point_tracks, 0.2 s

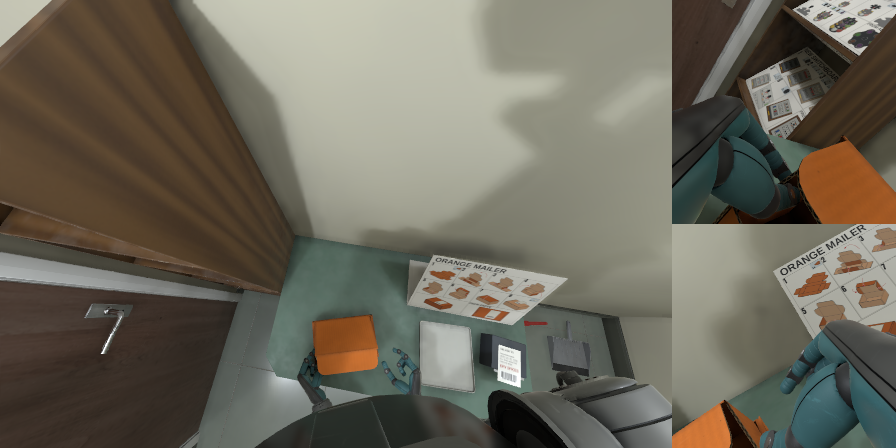R 181 443 739, -63 -48 61, 66 -75 9, 24, tips 15 19 125, 15 74 125, 6 44 74, -10 40 66. L -71 452 783, 23 -73 65, 97 22 -9, 0, tips 15 -38 125, 16 -53 125, 6 -44 66, -10 -42 58. Base. Head -12 69. Camera 1809, 0 -36 -93
0: (421.5, 391.4, 0.666)
1: (385.7, 362.7, 0.737)
2: (394.3, 351.9, 0.741)
3: (0.015, 0.019, 0.125)
4: (0.015, 0.074, 0.125)
5: (0.006, 0.044, 0.074)
6: (-0.010, 0.040, 0.066)
10: (303.8, 394.3, 0.706)
11: (317.5, 353.1, 0.782)
12: (312.0, 351.6, 0.784)
13: (0.015, -0.038, 0.125)
14: (0.016, -0.053, 0.125)
15: (0.006, -0.044, 0.066)
16: (-0.010, -0.042, 0.058)
base: (0.000, 0.000, 0.000)
head: (-0.211, 1.201)

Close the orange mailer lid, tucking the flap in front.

0: (425.7, 388.7, 0.654)
1: (387.5, 363.7, 0.726)
2: (394.6, 351.6, 0.729)
3: (0.015, 0.020, 0.125)
5: (0.006, 0.044, 0.073)
10: (303.8, 394.0, 0.707)
11: (317.6, 353.0, 0.783)
12: (312.1, 351.4, 0.785)
13: (0.014, -0.045, 0.122)
14: (0.017, -0.049, 0.124)
